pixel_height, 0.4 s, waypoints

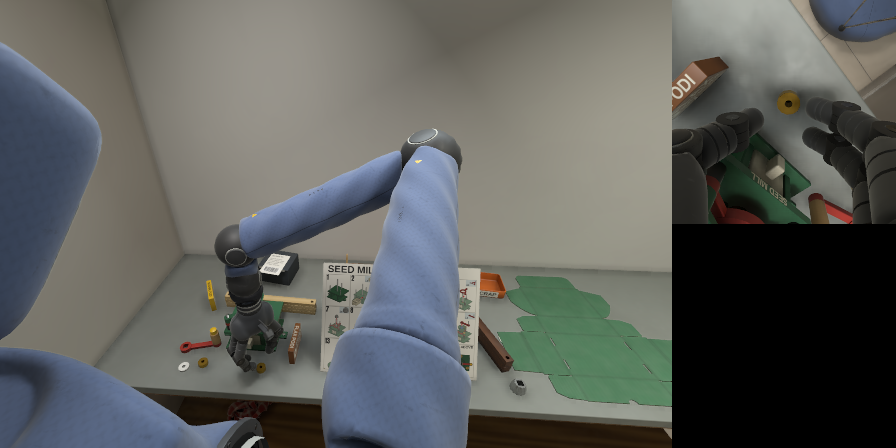R -211 734 551, 0 100 2, -75 1 -66, 37, tips 0 -30 177, 15 29 179, -15 29 179. Base. Camera 798, 0 51 86, 100 1 0

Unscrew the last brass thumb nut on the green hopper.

R253309182499553500498t500501500i500499500m500499500 B500500500
